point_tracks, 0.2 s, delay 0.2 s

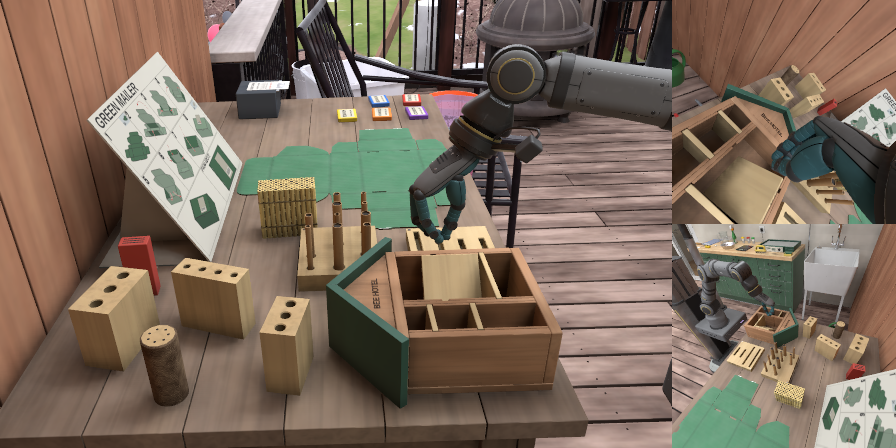R 138 12 788, 17 87 46, -98 17 5, 0, tips 12 36 103, 18 45 105, 4 44 105. Base. Camera 1400, -3 -87 -49
0: (431.9, 146.6, 0.733)
1: (448.7, 231.1, 0.788)
2: (433.4, 233.7, 0.789)
3: (0.012, 0.036, 0.103)
4: (0.018, 0.045, 0.105)
5: (0.004, 0.044, 0.105)
base: (0.000, 0.000, 0.000)

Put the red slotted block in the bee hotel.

0: (431.3, 167.8, 0.747)
1: (447.8, 249.5, 0.802)
2: (432.8, 252.0, 0.803)
3: (0.013, 0.037, 0.103)
4: (0.018, 0.043, 0.104)
5: (0.003, 0.044, 0.104)
